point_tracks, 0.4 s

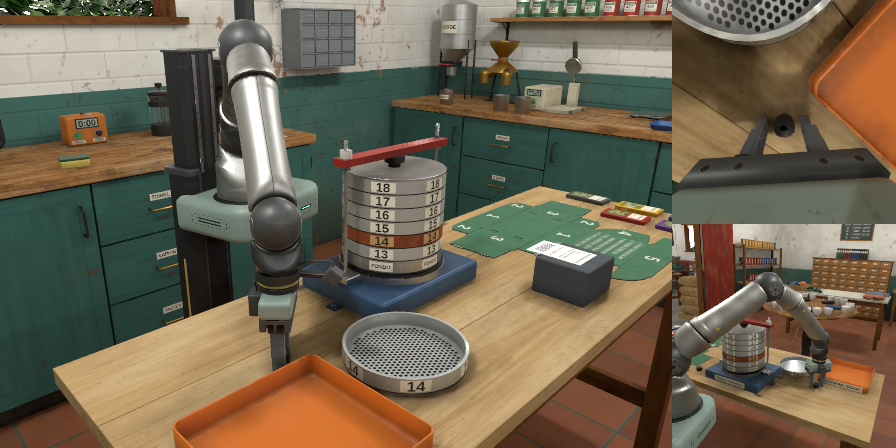R -88 209 889, 0 94 34, -2 34 -94, 46. Base. Camera 512, 0 -94 -34
0: (277.4, 286.1, 0.848)
1: (282.4, 342.4, 0.920)
2: (277.6, 365.6, 0.858)
base: (0.000, 0.000, 0.000)

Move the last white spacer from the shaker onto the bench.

0: (276.7, 268.7, 0.838)
1: (281.8, 327.1, 0.910)
2: (277.0, 349.4, 0.848)
